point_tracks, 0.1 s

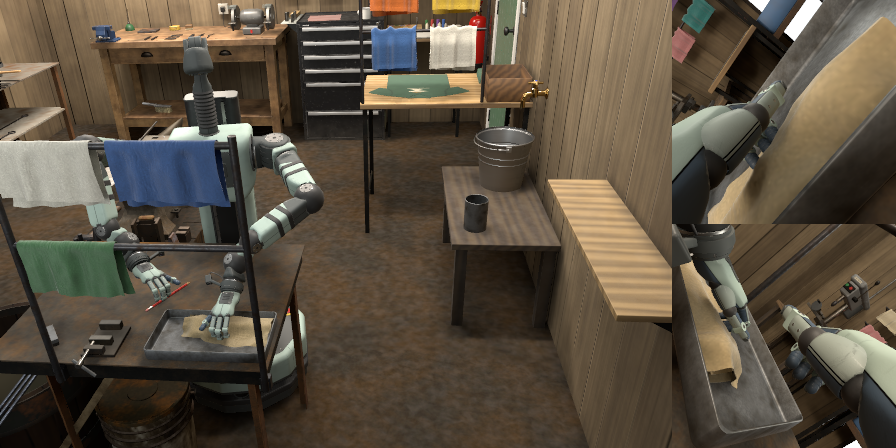R -475 209 1605, 33 94 11, 54 -10 -83, 0, tips 54 80 67, 19 67 88, 4 71 93, -11 66 89. L -308 302 1586, 1 97 23, 16 -23 96, 0, tips 54 -81 67, 20 -67 88, 4 -71 93, -11 -66 89. Base. Camera 1724, -4 -88 -47
0: (146.6, 258.4, 1.592)
1: (161.6, 298.9, 1.613)
2: (163.7, 298.9, 1.596)
3: (0.054, 0.080, 0.067)
4: (0.019, 0.067, 0.088)
5: (0.004, 0.071, 0.093)
6: (-0.011, 0.066, 0.089)
10: (219.5, 292.1, 1.559)
11: (223.1, 332.3, 1.596)
12: (220.5, 335.3, 1.577)
13: (0.054, -0.081, 0.067)
14: (0.020, -0.067, 0.088)
15: (0.004, -0.071, 0.093)
16: (-0.011, -0.066, 0.089)
base: (0.000, 0.000, 0.000)

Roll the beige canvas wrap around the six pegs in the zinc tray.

3: (0.054, 0.080, 0.066)
6: (-0.011, 0.066, 0.088)
10: (219.1, 293.6, 1.559)
11: (222.7, 333.9, 1.596)
12: (220.1, 336.9, 1.576)
14: (0.019, -0.067, 0.088)
15: (0.004, -0.070, 0.093)
